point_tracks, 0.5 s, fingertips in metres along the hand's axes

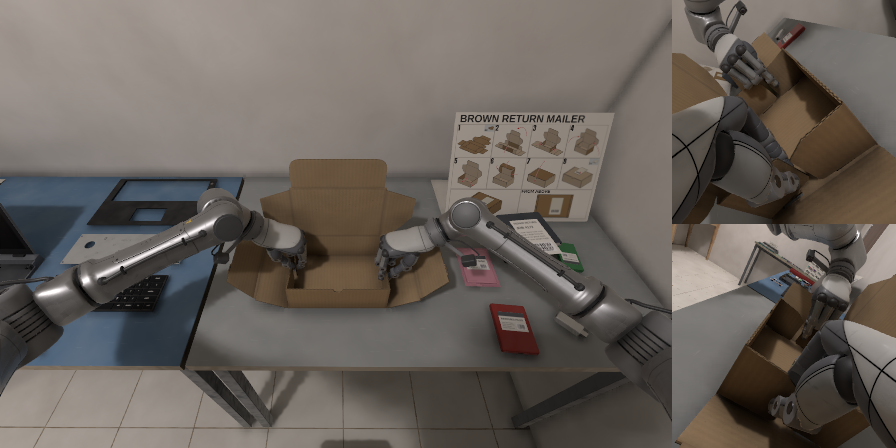R 115 122 729, -27 72 63, -96 -20 -19, 0, tips 17 42 134, 18 55 135, 7 48 67, -11 47 60. L -100 100 749, 12 60 79, -99 7 9, 0, tips 17 -43 134, 18 -61 136, 7 -48 67, -11 -46 60. Base. Head 0 47. Camera 659, 0 -68 -73
0: (404.4, 239.4, 0.654)
1: (387.2, 275.0, 0.731)
2: (379.4, 273.5, 0.728)
3 thumb: (0.017, 0.042, 0.134)
4 index: (0.018, 0.055, 0.135)
5 middle: (0.007, 0.048, 0.067)
6 ring: (-0.011, 0.047, 0.060)
10: (281.7, 236.3, 0.653)
11: (290.1, 264.1, 0.750)
12: (298.1, 263.6, 0.748)
13 thumb: (0.017, -0.043, 0.134)
14 index: (0.018, -0.061, 0.136)
15 middle: (0.007, -0.048, 0.067)
16 ring: (-0.011, -0.046, 0.060)
base: (0.000, 0.000, 0.000)
head: (-0.001, 0.819)

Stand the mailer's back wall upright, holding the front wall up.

0: (404.1, 241.2, 0.661)
1: (387.2, 277.0, 0.737)
2: (379.4, 275.5, 0.733)
3 thumb: (0.019, 0.065, 0.124)
4 index: (0.023, 0.030, 0.123)
6 ring: (-0.011, 0.046, 0.060)
10: (279.7, 224.7, 0.628)
11: (285.5, 255.2, 0.725)
12: (300.3, 254.4, 0.721)
13 thumb: (0.015, -0.027, 0.134)
14 index: (0.017, -0.075, 0.136)
15 middle: (0.007, -0.047, 0.077)
16 ring: (-0.011, -0.043, 0.068)
